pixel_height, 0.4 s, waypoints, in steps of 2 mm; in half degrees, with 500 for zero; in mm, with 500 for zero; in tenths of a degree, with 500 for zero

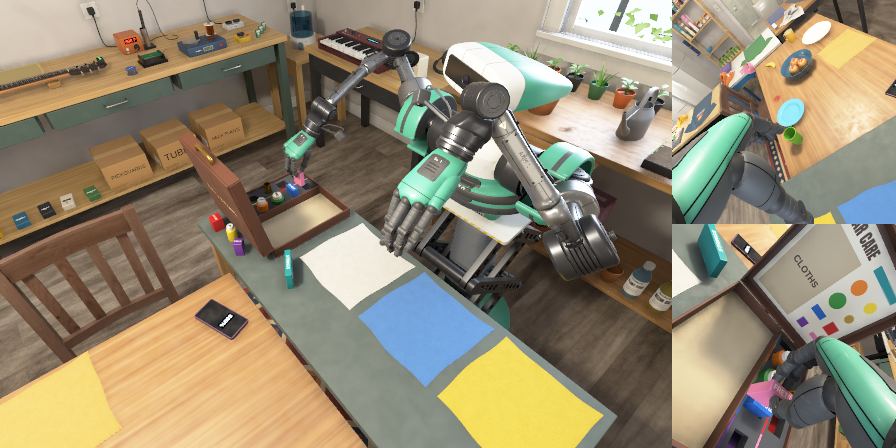R -157 789 1108, -15 98 15, -74 -1 -67, 12, tips 15 32 124, 24 58 126, 6 58 126, -10 42 56, -22 42 51. L 110 472 498, -1 100 0, 78 0 62, 96, tips 15 12 123, 21 -106 124, 4 -106 125, -13 -107 122, -28 -104 102. Base. Camera 1717, -3 68 73, 100 4 0

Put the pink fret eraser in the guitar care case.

R295159458501505499488t501512497i499494498m500494498r499500501l501500500 L411224622 B500500500
